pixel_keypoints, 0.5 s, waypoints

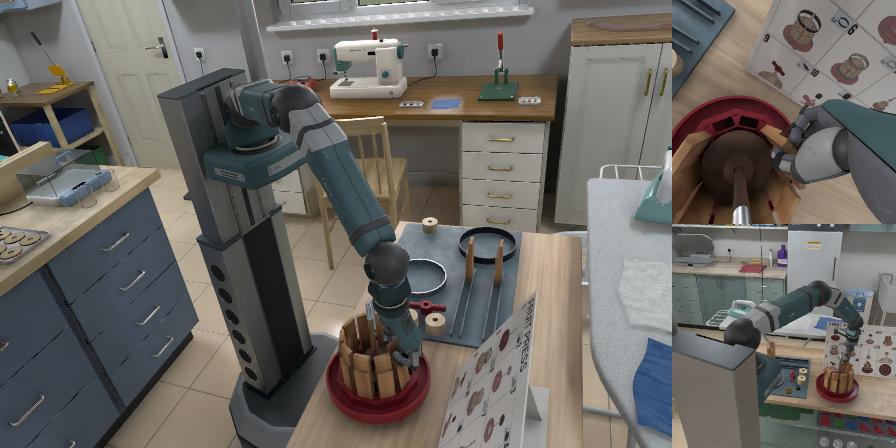R 100 250 1026, -39 55 74, 74 66 -11, 0, tips 23 56 117, 23 67 92, 5 70 99. Base. Camera 1699, -14 -84 -53

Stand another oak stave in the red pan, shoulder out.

R582654513t503510494i500499501m500498501 B500500500
